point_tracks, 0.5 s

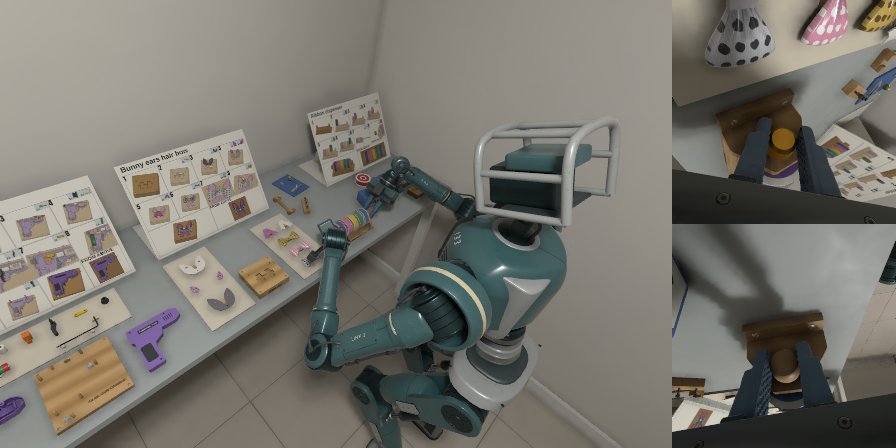R 119 -42 1334, -54 82 21, 70 57 -42, 24. L -21 38 1220, -9 -4 100, -47 -88 -7, 25. Base. Camera 894, 11 -74 -67
0: (385.3, 184.5, 1.308)
1: (362.6, 208.3, 1.343)
2: (371.4, 215.0, 1.324)
10: (331.5, 237.0, 1.100)
11: (325.6, 228.5, 1.218)
12: (331.9, 240.1, 1.221)
base: (0.000, 0.000, 0.000)

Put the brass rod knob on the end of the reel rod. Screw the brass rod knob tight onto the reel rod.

0: (381.9, 182.2, 1.316)
1: (363.7, 209.5, 1.343)
2: (370.7, 213.5, 1.325)
10: (333.3, 240.8, 1.101)
11: (326.7, 229.4, 1.216)
12: (330.9, 238.9, 1.222)
